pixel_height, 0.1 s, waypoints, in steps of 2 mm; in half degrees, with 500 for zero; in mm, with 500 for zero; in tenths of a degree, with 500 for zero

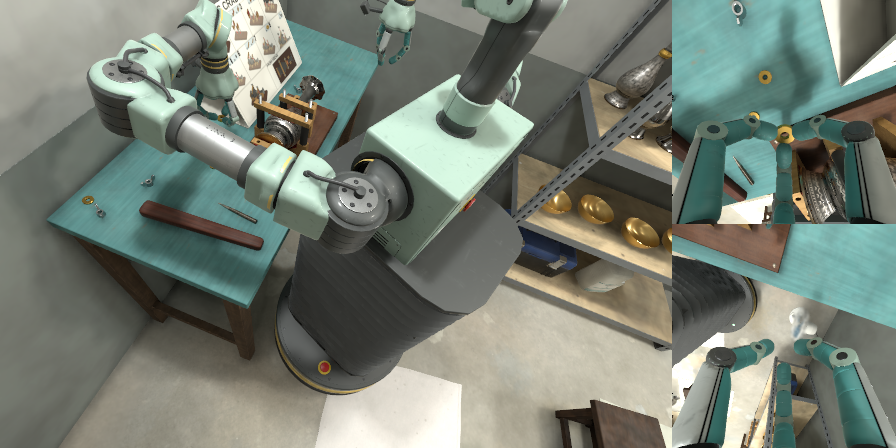R 236 491 913, 0 100 0, 53 0 85, 27, tips 0 -22 147, 18 11 147, -18 10 147. L -191 613 695, -1 100 0, 24 0 97, 18, tips 0 18 132, 15 -8 132, -14 -8 132. Base. Camera 1522, 15 83 54, 98 -18 0

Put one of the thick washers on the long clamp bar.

R384056515499500502499i500500500m500500500 L244100484499522499485t500498499i497501498m504503498 B500500500
